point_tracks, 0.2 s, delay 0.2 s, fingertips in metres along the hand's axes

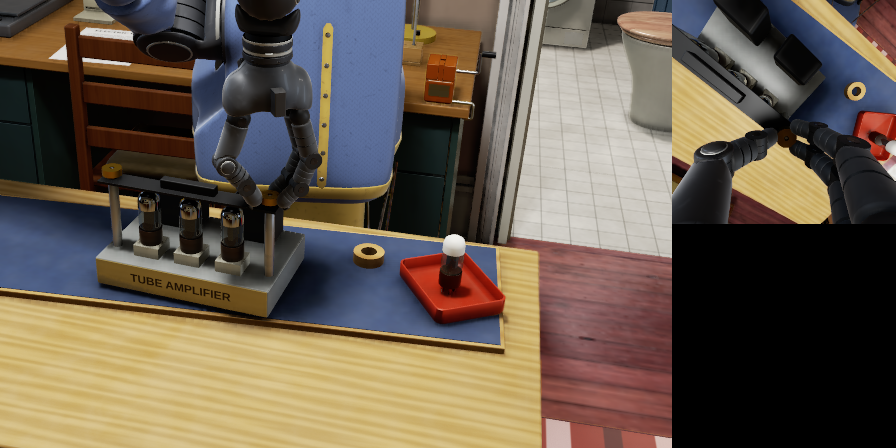R -88 -43 1169, -4 87 49, 93 -15 34, 14, tips 0 -19 176, 15 17 177, -15 18 178. Camera 725, 5 -87 -49
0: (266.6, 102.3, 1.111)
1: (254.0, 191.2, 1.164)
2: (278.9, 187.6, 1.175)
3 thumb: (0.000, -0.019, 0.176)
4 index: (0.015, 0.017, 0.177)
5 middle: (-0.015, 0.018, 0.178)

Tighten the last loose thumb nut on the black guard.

0: (267.2, 101.1, 1.111)
1: (260.2, 186.6, 1.173)
2: (274.1, 189.8, 1.166)
3 thumb: (0.000, -0.005, 0.170)
4 index: (0.015, 0.010, 0.174)
5 middle: (-0.015, 0.006, 0.174)
